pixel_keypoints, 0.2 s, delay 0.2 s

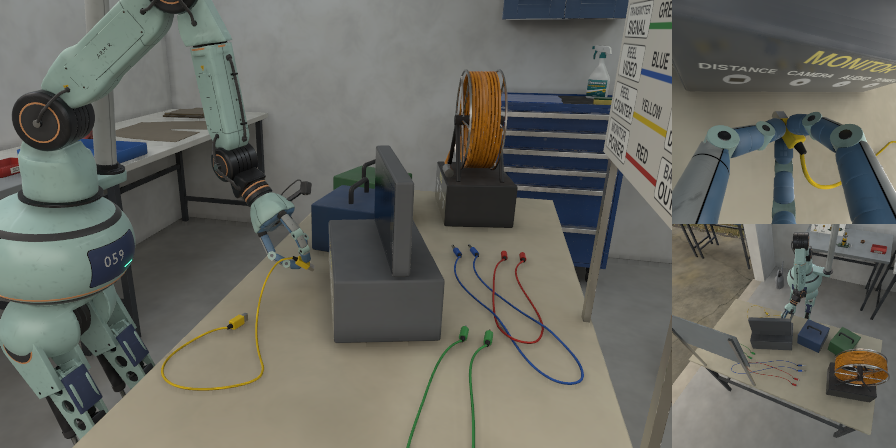R -68 69 1079, 58 80 -17, -49 17 -85, 7, tips 0 -7 145, 11 5 146, -12 7 145. Base. Camera 493, 0 -94 -34

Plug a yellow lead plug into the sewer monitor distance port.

R428494548468546523462548529t501502499i481496490m516495492
